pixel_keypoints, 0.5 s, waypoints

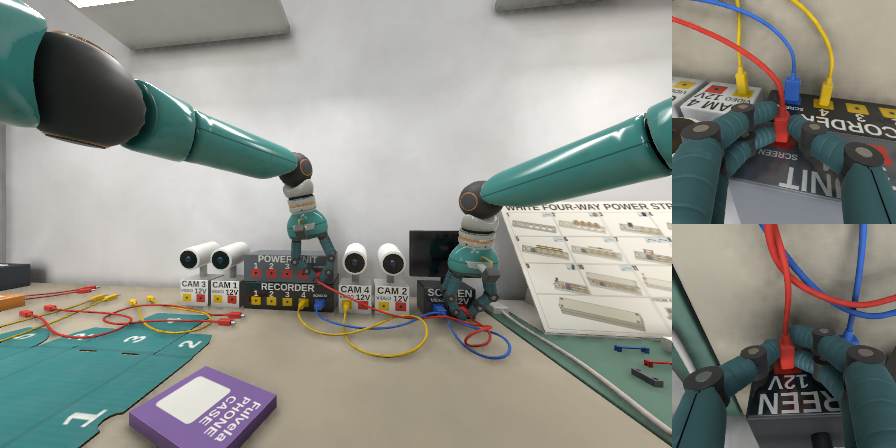R 276 183 473, 2 97 23, -99 0 12, 5, tips 0 -10 144, 12 12 146, -12 13 146. L -43 113 513, 18 96 19, -98 16 12, 5, tips 0 10 145, 12 -13 146, -12 -13 147. Base. Head 7 0. Camera 1061, 0 -100 0

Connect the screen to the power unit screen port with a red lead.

R632528458633613460615612456t500494501i500505500m500504501 L465482465467562465483559467t500507500i500496500m500494500 B500500500
